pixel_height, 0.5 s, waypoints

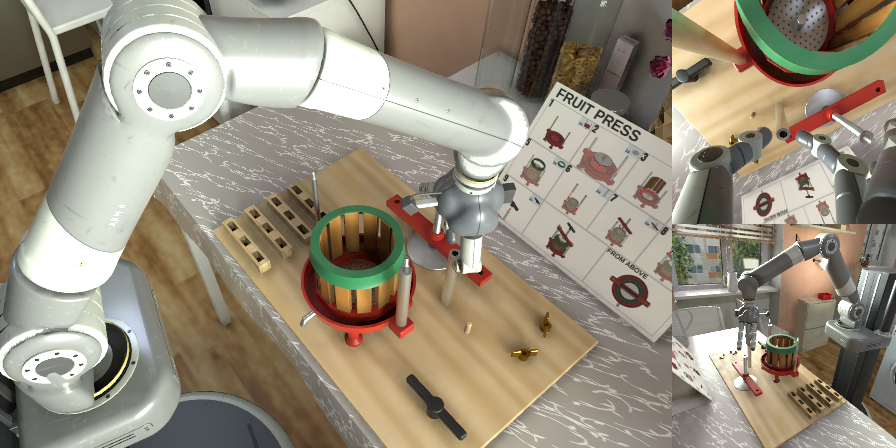R 167 718 552, -1 100 8, -9 -8 99, 31, tips 0 -28 176, 30 125 157, 0 26 178, -30 125 157. Camera 899, -4 76 65, 100 5 0

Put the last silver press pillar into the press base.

R455253163500500500485t500508500i500500500m500492500r500500501
